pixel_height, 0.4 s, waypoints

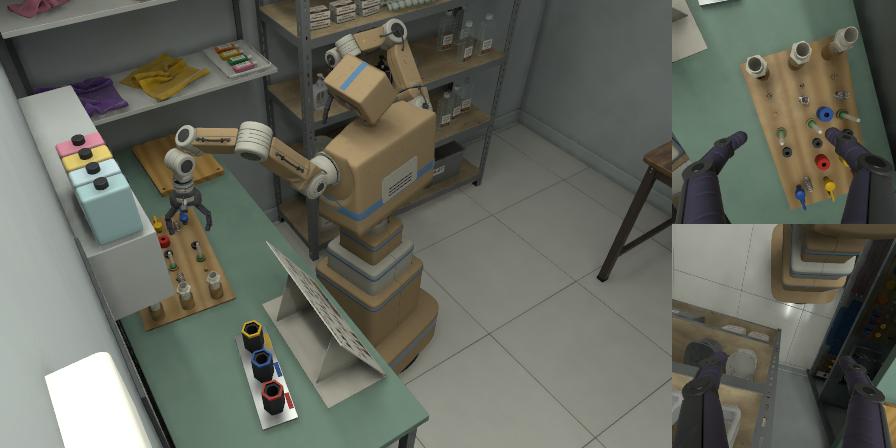R 0 1162 1891, 0 100 0, -68 0 -73, 126, tips 0 -74 146, 0 74 147. L -458 1187 1262, -3 99 -13, -98 -6 -21, 91, tips 0 56 146, 0 -51 147. Base. Camera 1400, 0 68 73, 100 1 0

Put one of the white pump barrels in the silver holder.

R337112238500500500500i500500500 L182256177476528496471t500487500i500518500 B500500500
